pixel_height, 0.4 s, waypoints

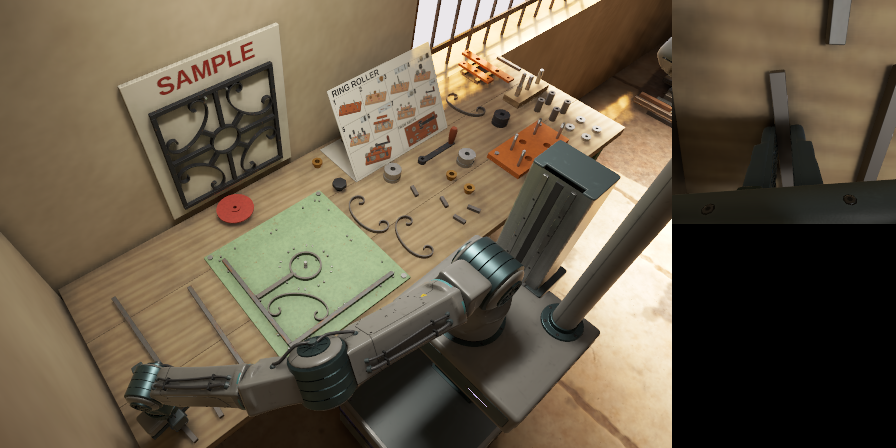R -345 1120 311, 0 100 0, 66 0 75, 11. Base. Camera 1134, 0 79 61, 100 0 0

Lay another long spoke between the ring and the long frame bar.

R178415042500500500489 B500500500
